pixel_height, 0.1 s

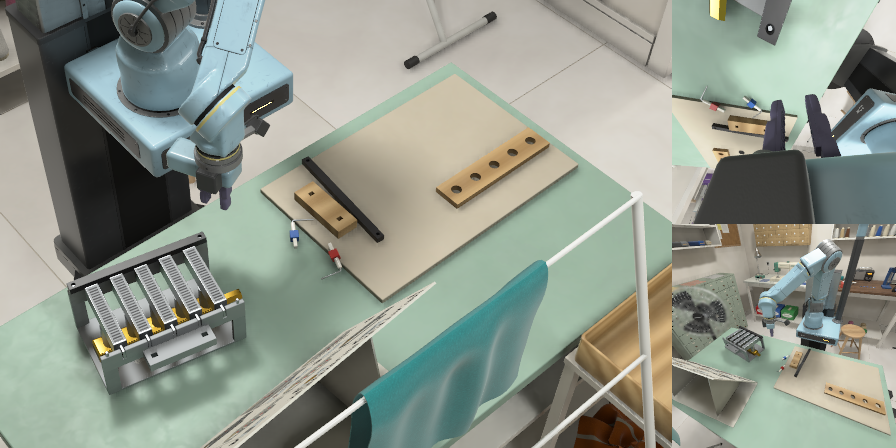R -135 1249 1134, 0 100 0, -92 0 40, 22. Camera 1369, 2 75 66, 100 -3 0

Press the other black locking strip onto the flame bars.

R247184107500470500500
